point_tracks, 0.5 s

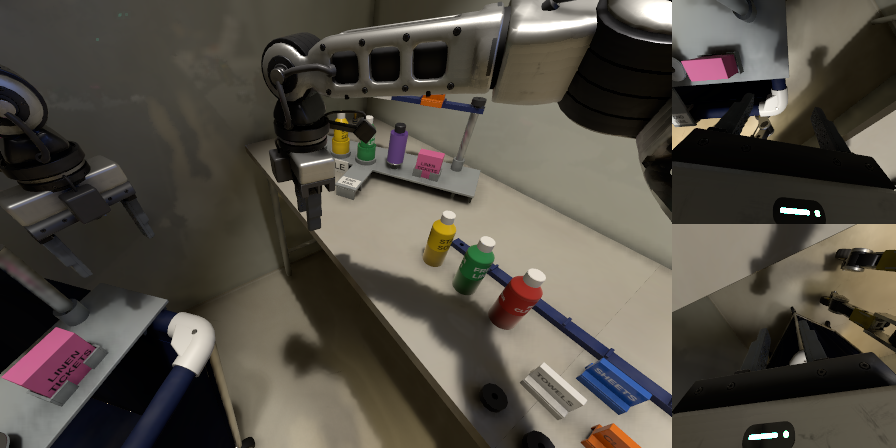R -44 -18 436, -1 75 66, 40 61 -68, 40. L -326 35 396, 1 75 66, 53 -57 63, 80. Base. Head 0 42. Camera 485, 0 -74 -67
0: (302.3, 142.5, 0.356)
1: (302.0, 201.9, 0.456)
2: (314.2, 223.6, 0.415)
10: (58.4, 176.8, 0.316)
11: (147.5, 227.2, 0.427)
12: (76.0, 269.5, 0.364)
base: (0.000, 0.000, 0.000)
head: (-0.002, 0.733)

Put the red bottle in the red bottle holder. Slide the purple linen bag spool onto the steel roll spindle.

0: (302.2, 142.5, 0.356)
1: (301.9, 201.9, 0.456)
2: (314.1, 223.6, 0.415)
10: (57.9, 177.0, 0.315)
11: (147.3, 227.3, 0.427)
12: (75.8, 269.7, 0.364)
base: (0.000, 0.000, -0.306)
